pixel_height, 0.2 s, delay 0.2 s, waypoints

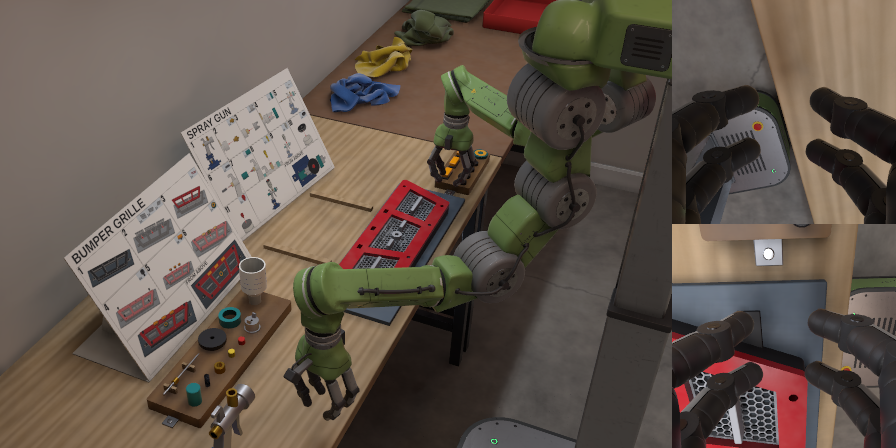R 287 1123 1786, 0 100 -1, 91 0 -42, 32, tips 18 -25 147, 18 22 147, -18 21 147, -18 -22 147. L -24 1092 1002, 0 100 0, -76 0 65, 29, tips 18 23 146, 18 -23 146, -18 -23 146, -18 23 146. Base. Camera 1209, 0 58 81, 100 0 0

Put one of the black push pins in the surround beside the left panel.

R461171072501501499477t500513497i500484495m500485495r500516495 L323399117500500500501t500500500i500499500m500499500r500501500 B500500500
